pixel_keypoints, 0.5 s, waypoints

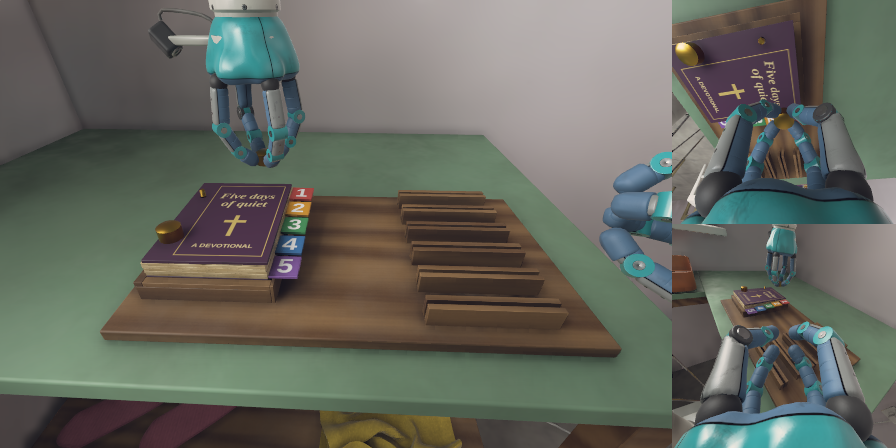R 180 -6 196, -79 -21 58, 55 17 82, 20, tips 0 -17 123, 17 0 123, 0 16 123, -17 0 123. L -78 -79 355, 0 83 56, -56 -46 69, 15, tips 0 14 122, 14 0 122, 0 -15 122, -15 0 122. Base. Head 12 34. Camera 233, 0 -83 -55

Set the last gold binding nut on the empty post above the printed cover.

R947574501802472490787494509t500499500i500500500m500500500r500500500 L341210496362399466380401528t500482489i474500482m500526483r526500483 B500500500
